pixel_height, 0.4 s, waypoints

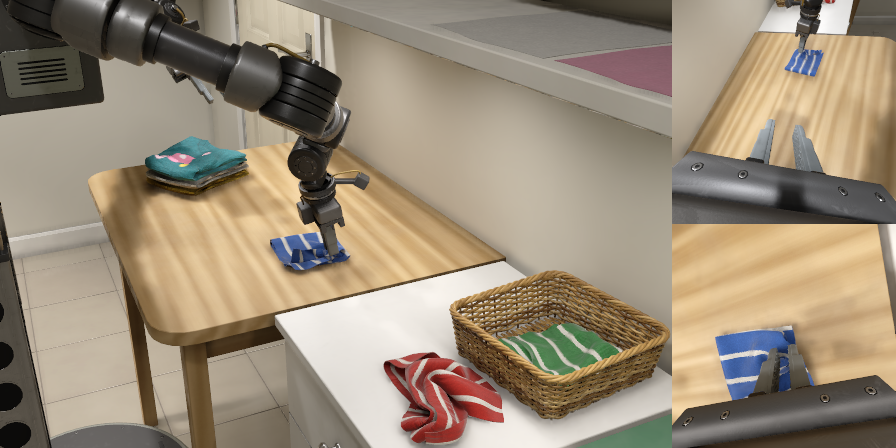R -25 658 1382, 15 97 20, 34 14 -93, 13. L -281 434 1720, 56 72 -42, -80 33 -50, 26. Camera 691, -1 40 91, 100 2 0

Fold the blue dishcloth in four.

R331248025500500500500 L215093257
